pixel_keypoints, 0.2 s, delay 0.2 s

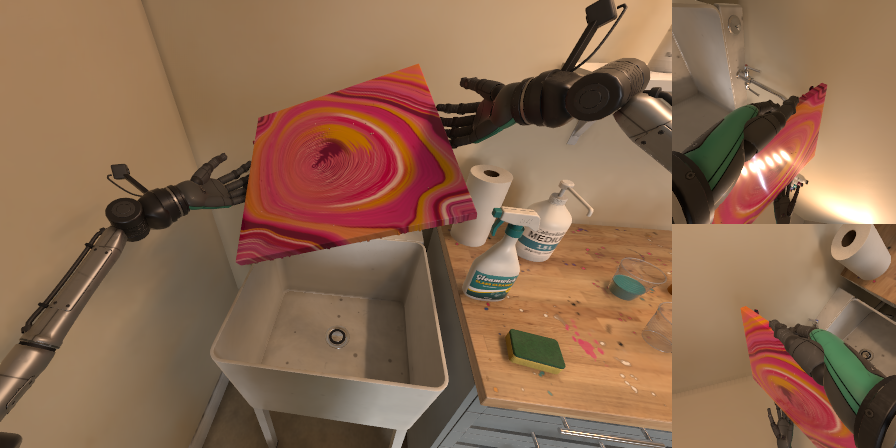R 169 -214 475, -88 -31 37, 36 8 93, 15, tips 69 88 87, 30 114 118, 5 121 125, -19 114 119, -42 97 103. L -195 -135 567, 74 -67 -3, -15 -13 -98, 16, tips 69 -87 87, 30 -114 118, 6 -122 125, -19 -115 119, -42 -97 103. Base. Head 0 38. Camera 665, 0 -79 -62

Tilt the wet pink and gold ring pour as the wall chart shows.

R677304430591291452594300443t500500500i500499500m501499501l500499501 L377480570404415544413417531t500500500i500500500m501503500l500501501 B500500500
